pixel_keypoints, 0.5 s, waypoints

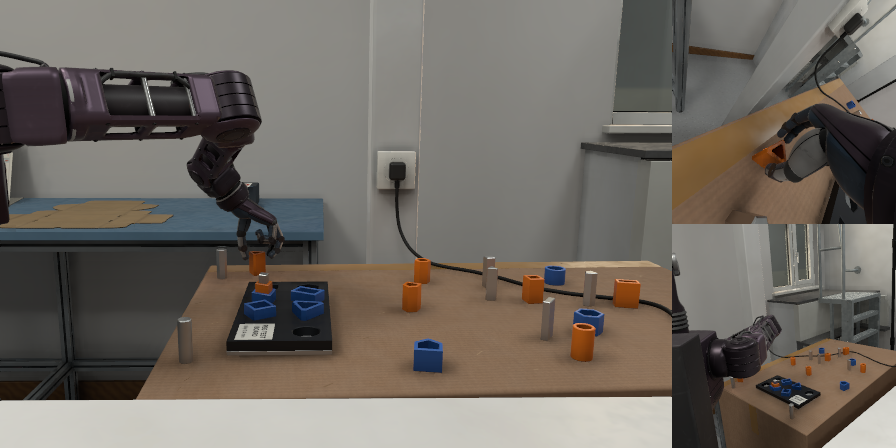R -154 57 1187, -1 98 19, 91 -7 42, 37, tips 12 14 105, 20 64 105, 6 63 105, -8 34 55, -18 32 50. Base. Camera 321, 1 -98 -19

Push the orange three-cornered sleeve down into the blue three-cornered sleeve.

R420453501412543503432541497t500509500i500490500m500490500r500500500l500501499 B500500500
